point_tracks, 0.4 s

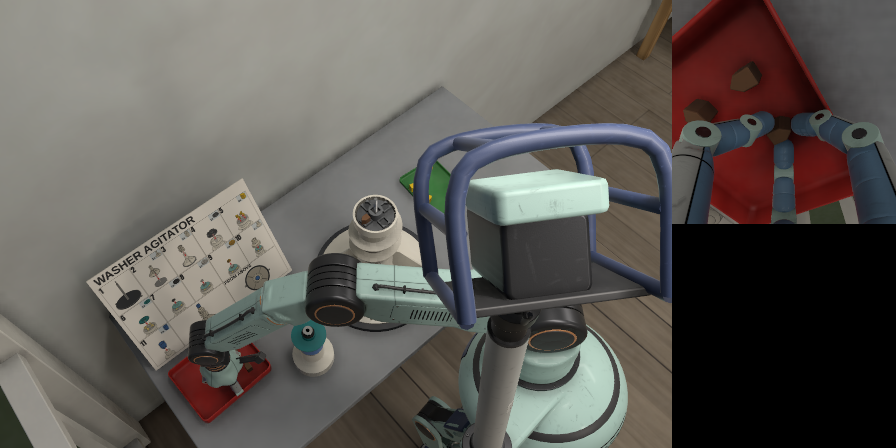R -252 371 1487, 4 52 86, -35 81 -47, 18, tips 0 -18 146, 14 8 145, -15 9 146. Base. Camera 1463, -5 -52 -85
0: (218.8, 362.8, 1.384)
1: (232.2, 371.8, 1.496)
2: (225.3, 386.7, 1.478)
3: (0.000, -0.018, 0.146)
4: (0.014, 0.008, 0.145)
5: (-0.015, 0.009, 0.146)
base: (0.000, 0.000, 0.000)

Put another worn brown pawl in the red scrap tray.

0: (218.2, 361.1, 1.375)
1: (232.0, 369.8, 1.487)
2: (224.6, 385.7, 1.468)
4: (0.015, 0.009, 0.145)
5: (-0.016, 0.009, 0.146)
